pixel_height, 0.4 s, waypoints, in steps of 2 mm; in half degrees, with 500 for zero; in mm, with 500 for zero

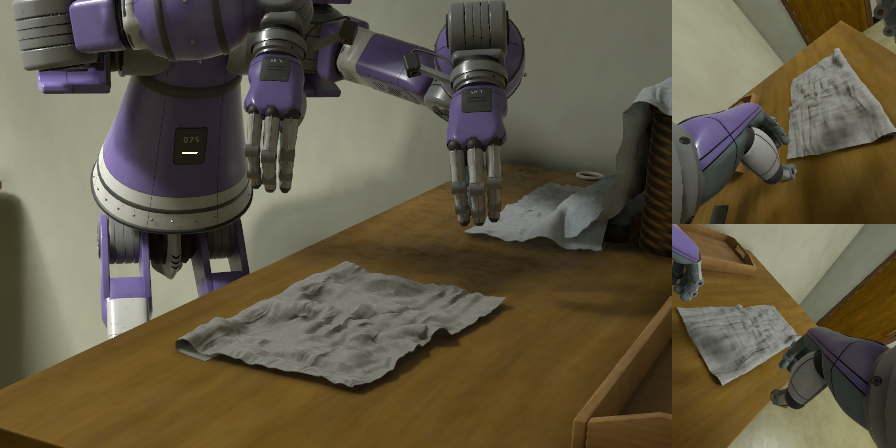R -52 279 1274, 0 100 0, -5 0 -100, 37, tips 15 22 124, 21 73 125, 4 76 125, -12 76 122. L 164 302 1238, 11 99 -5, 15 3 99, 35, tips 16 -24 124, 21 -72 125, 4 -76 125, -12 -76 122. Camera 1327, 1 25 97, 100 -4 0

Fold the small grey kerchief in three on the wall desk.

R346239489499524500504t500496500i500503500m500500500r500500500 L483263490498530491507t500506500i500497500m500500500r500500500
